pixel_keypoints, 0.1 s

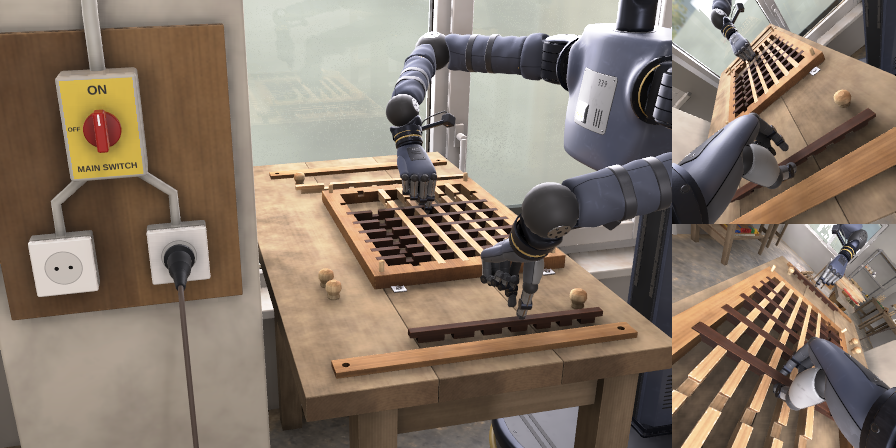R 191 -35 1610, 4 94 34, 21 32 -92, 2, tips 15 35 124, 16 58 125, 6 45 63, -10 43 56, -22 42 51. L 279 124 1145, 2 93 37, 19 36 -91, 10, tips 15 -29 124, 15 -65 125, 6 -43 74, -10 -40 66, -21 -39 60. Base. Camera 587, -2 -93 -37

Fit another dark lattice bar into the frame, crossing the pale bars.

R587396501585473498587477502t501514495i502486495m500500501r500500500l501499501 L684511500684626498674611502t500500500i500501500m500500500r500500500l500500500 B500500500
